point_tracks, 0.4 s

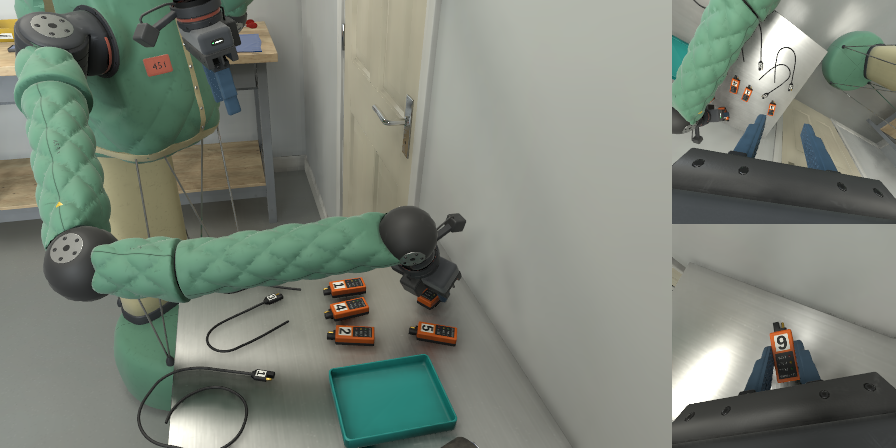R 179 119 913, 35 49 80, 74 38 -56, 29. L -173 -196 794, 15 75 64, -50 -51 70, 50. Camera 629, 0 -84 -55
0: (419.4, 260.2, 0.818)
1: (422.6, 283.0, 0.927)
2: (445.5, 295.1, 0.900)
10: (200.4, 21.5, 0.716)
11: (217.5, 91.3, 0.818)
12: (232.8, 106.0, 0.769)

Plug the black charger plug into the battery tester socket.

0: (419.6, 259.9, 0.818)
1: (429.3, 286.2, 0.919)
2: (438.8, 291.3, 0.908)
10: (181.3, 38.1, 0.694)
11: (199.6, 108.5, 0.795)
12: (219.0, 122.6, 0.748)
